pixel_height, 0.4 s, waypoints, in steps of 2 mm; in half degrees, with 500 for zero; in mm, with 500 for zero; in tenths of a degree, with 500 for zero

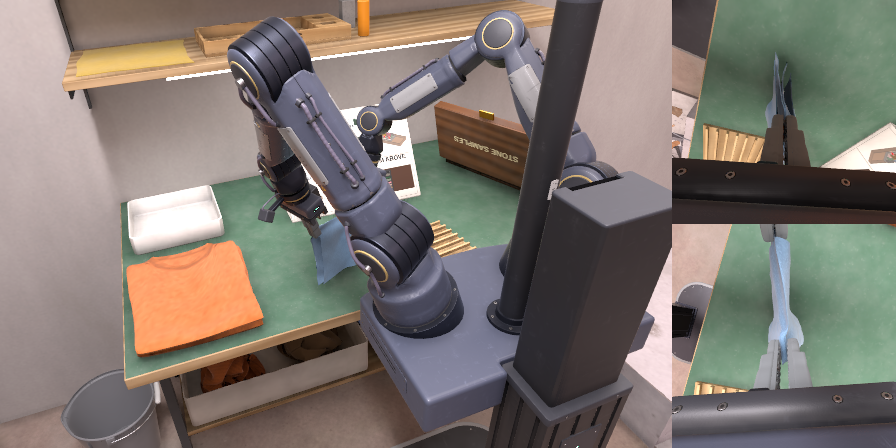R 16 634 1025, -26 94 -23, -69 -1 72, 7. L -73 633 941, 24 94 24, -69 -1 72, 2. Base. Camera 1614, -2 55 84, 100 4 0

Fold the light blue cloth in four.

R365221490499533500499 L318235490499534500498 B500500500
